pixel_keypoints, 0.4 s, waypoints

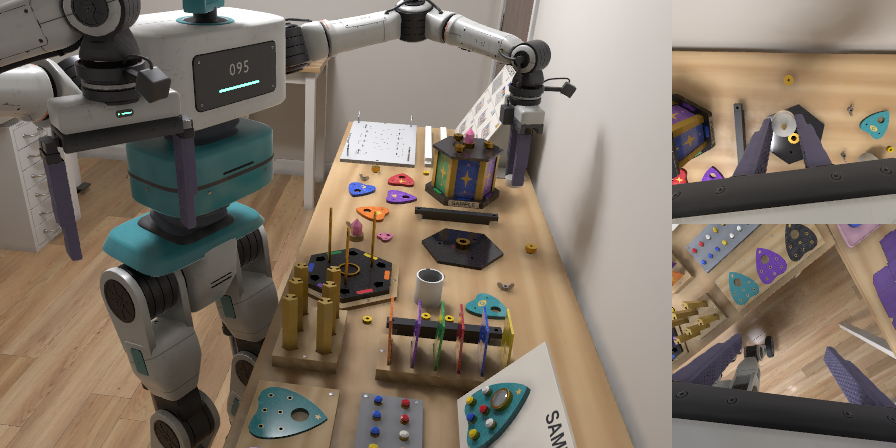R -242 8 719, -3 89 46, -79 26 -55, 128. L 394 -106 1325, 1 89 46, 3 46 -89, 36. Base. Camera 683, 4 -89 -46

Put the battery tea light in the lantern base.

R286367500 L683349501680433503673421498 B500500612
